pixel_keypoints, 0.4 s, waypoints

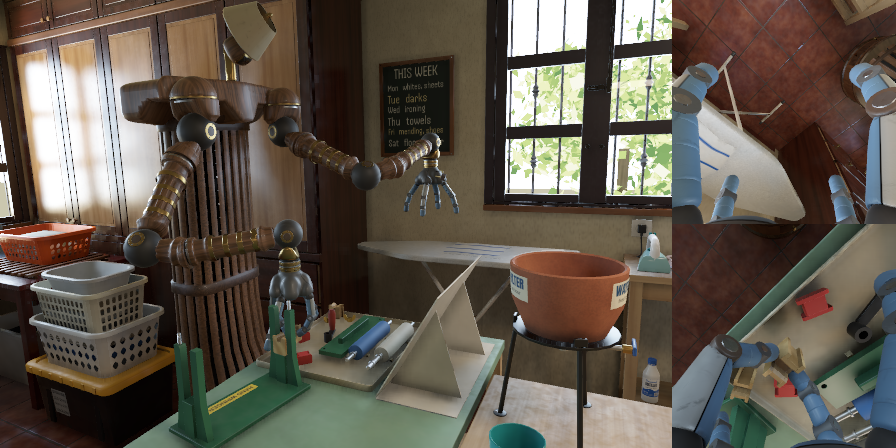R -122 306 1398, 4 99 16, 90 4 -43, 23, tips 0 -22 177, 131 0 168, 0 20 176, -131 0 170. L 408 -65 2094, 4 99 16, -47 16 -87, 195, tips 0 110 179, 110 0 179, 0 -110 179, -110 0 179. Base. Camera 596, -4 -99 -17

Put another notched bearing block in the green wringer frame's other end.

R434578449431642446440642454t500510494i490500506m500484492r502500501 L593435500 B500500500
